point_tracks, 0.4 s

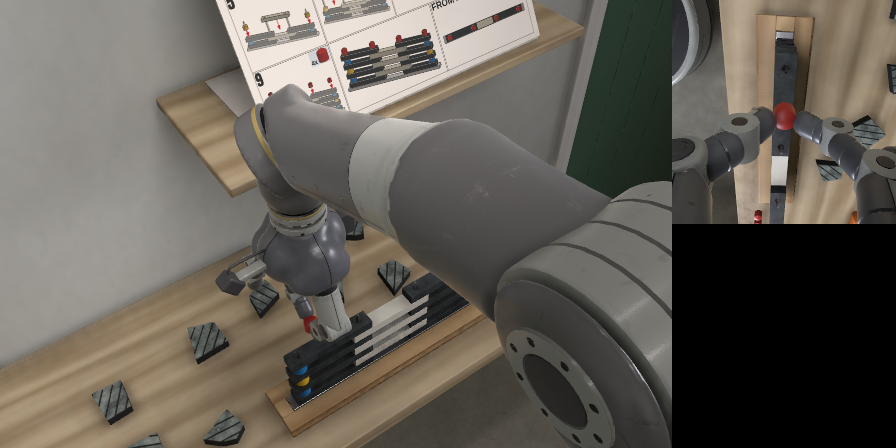R -29 113 828, 5 68 73, -55 -59 59, 12, tips 0 -18 176, 30 95 176, 0 17 178, -30 95 176. Base. Camera 847, -6 -70 -72
0: (302.5, 251.0, 0.740)
1: (318.1, 323.8, 0.818)
2: (304.3, 306.2, 0.837)
3: (0.000, -0.018, 0.176)
4: (0.030, 0.095, 0.176)
5: (0.000, 0.017, 0.178)
6: (-0.030, 0.095, 0.176)
base: (0.000, 0.000, 0.000)

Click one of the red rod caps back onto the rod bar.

0: (283.2, 276.3, 0.751)
1: (297.4, 342.5, 0.832)
2: (289.2, 331.4, 0.844)
3: (0.000, -0.013, 0.174)
4: (0.030, 0.094, 0.176)
5: (0.000, 0.008, 0.174)
6: (-0.030, 0.094, 0.176)
